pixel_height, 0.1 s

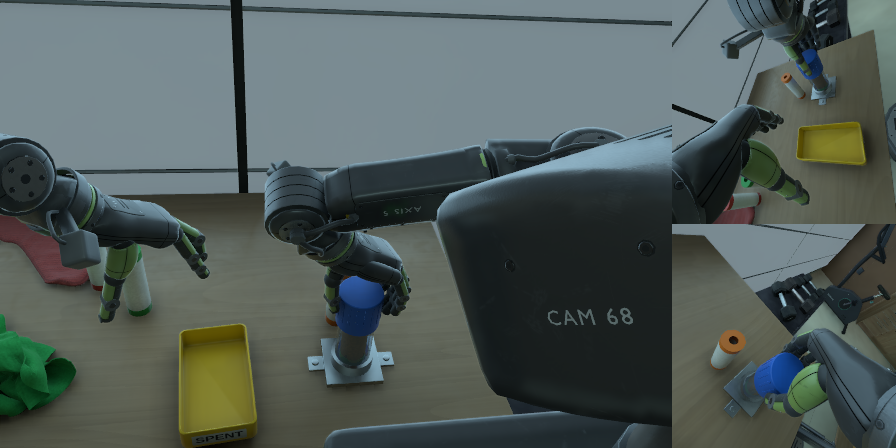R 72 534 505, -1 100 0, 91 1 41, 53, tips 18 13 125, 22 81 126, 4 81 126, -12 75 122, -28 78 109. L -175 465 439, 0 100 0, -74 0 -67, 96, tips 15 12 123, 21 -106 124, 4 -106 125, -13 -107 122, -28 -104 102. Base. Camera 671, 5 63 78, 100 -8 0

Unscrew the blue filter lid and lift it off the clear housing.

R359299137500446499485t496528494i498487498m500490498l500500500 L155288206500500500500 B500500500
